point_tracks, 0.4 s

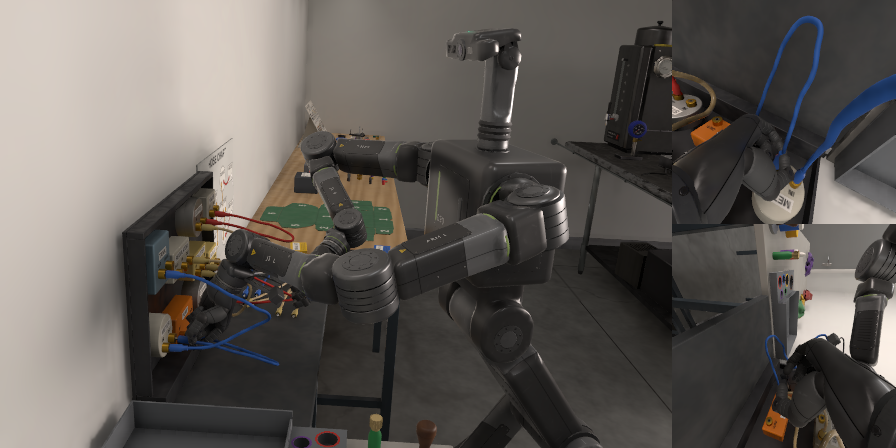R -99 170 1321, -79 60 9, 12 30 -95, 6, tips 17 32 106, 18 62 108, 7 44 74, -10 40 66, -21 40 59. L -289 236 1173, -68 62 -41, 1 -54 -84, 0, tips 19 -39 105, 19 -55 107, 7 -45 63, -10 -43 56, -22 -42 51. Base. Camera 1513, 4 -95 -29
0: (333.2, 267.8, 1.311)
1: (289.3, 298.3, 1.333)
2: (289.9, 303.3, 1.309)
3: (0.017, 0.032, 0.106)
4: (0.018, 0.062, 0.108)
5: (0.007, 0.044, 0.074)
6: (-0.010, 0.040, 0.066)
7: (-0.021, 0.040, 0.059)
10: (231.8, 303.3, 1.221)
11: (184.5, 342.8, 1.164)
12: (186.6, 346.7, 1.181)
13: (0.019, -0.039, 0.105)
14: (0.019, -0.055, 0.107)
15: (0.007, -0.045, 0.063)
16: (-0.010, -0.043, 0.056)
17: (-0.022, -0.042, 0.051)
base: (0.000, 0.000, 0.000)

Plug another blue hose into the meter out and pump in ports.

0: (332.6, 267.9, 1.311)
1: (288.8, 298.4, 1.334)
2: (289.4, 303.4, 1.309)
3: (0.017, 0.032, 0.107)
5: (0.006, 0.044, 0.074)
10: (222.2, 297.2, 1.226)
11: (181.0, 341.5, 1.163)
12: (183.1, 345.5, 1.181)
13: (0.021, -0.059, 0.092)
14: (0.023, -0.035, 0.093)
17: (-0.021, -0.041, 0.051)
